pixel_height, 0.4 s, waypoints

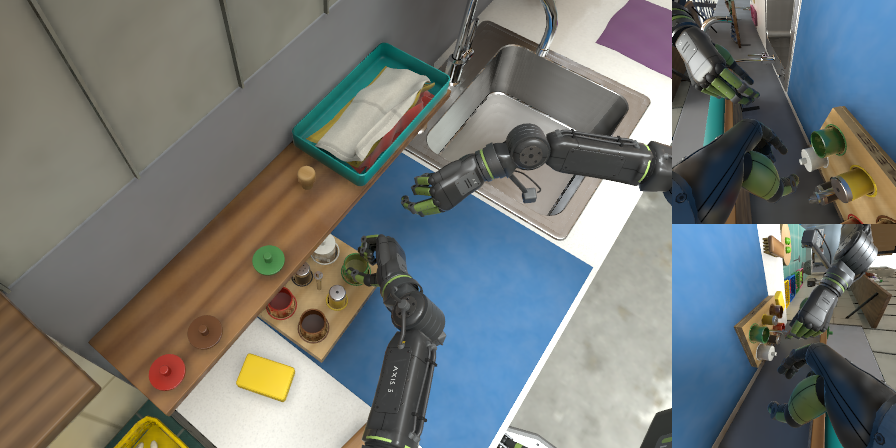R 162 862 542, -61 66 44, -58 0 -81, 43, tips 15 18 125, 24 75 125, 6 76 125, -10 40 66, -21 39 60. L 44 896 409, -71 62 35, -44 -1 -90, 20, tips 15 -23 124, 15 -71 125, 7 -43 74, -10 -40 66, -22 -40 59. Base. Camera 1038, 0 88 48, 100 0 0

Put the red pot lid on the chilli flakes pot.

R417191175501501501501t501500500i500500500m500501500r500500499l499500499 L358262146499500500499t500500500i500501500m500501499r500500500l500500500 B500500500
